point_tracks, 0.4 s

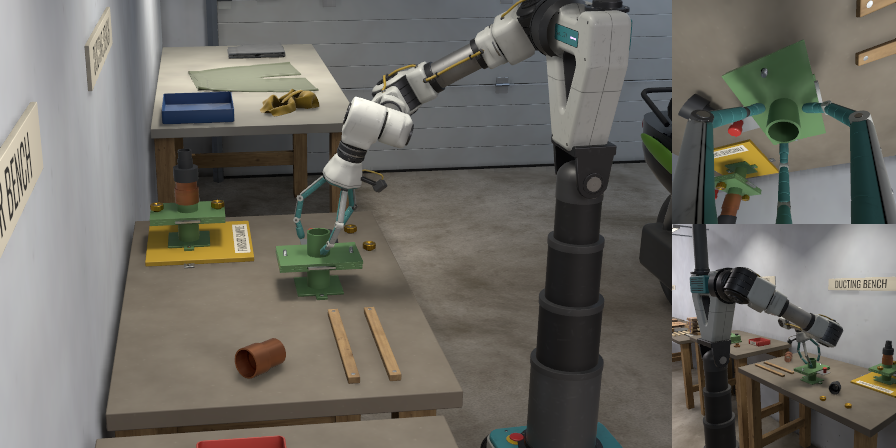R -36 37 2241, -32 86 39, -66 9 -75, 65, tips 0 -39 199, 34 19 199, -34 19 199. Camera 1707, 0 -94 -33
0: (335.9, 191.1, 2.194)
1: (331.2, 237.9, 2.273)
2: (304.6, 242.1, 2.210)
3: (0.000, -0.039, 0.199)
4: (0.034, 0.019, 0.199)
5: (-0.034, 0.019, 0.199)

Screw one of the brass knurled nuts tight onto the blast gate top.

0: (345.6, 168.6, 2.198)
1: (340.3, 215.4, 2.278)
2: (318.3, 221.8, 2.212)
3: (0.000, -0.038, 0.200)
4: (0.033, 0.020, 0.200)
5: (-0.033, 0.019, 0.200)
